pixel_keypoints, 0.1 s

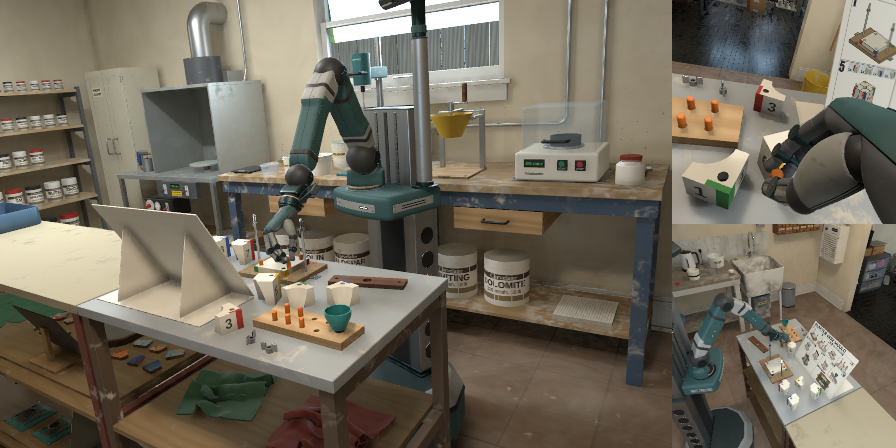R -126 86 1359, 32 94 -13, -85 23 -47, 4, tips 15 37 124, 24 55 125, 6 56 125. Base. Camera 1346, -8 -96 -26

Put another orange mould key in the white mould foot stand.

R433479537448540535443542538t501507498i499497499m500496498
